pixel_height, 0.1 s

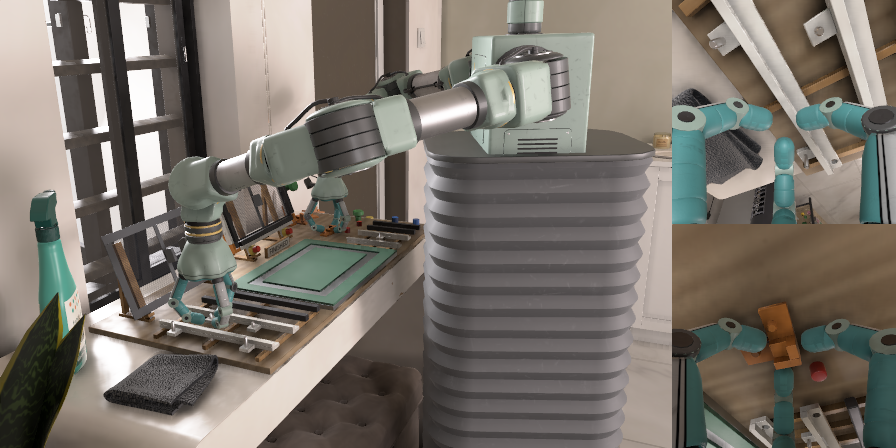R -27 487 1590, 1 100 0, 98 0 18, 33, tips 0 -25 132, 21 12 133, -21 12 133. L -221 454 971, 0 100 0, 43 0 90, 23, tips 0 20 133, 17 -10 132, -17 -10 132. Base. Camera 504, -1 28 96, 100 3 0

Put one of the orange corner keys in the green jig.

R330230017500500500498t500502500i498499500m502499500 L211322051500500500501i500500500m500500500 B500500500
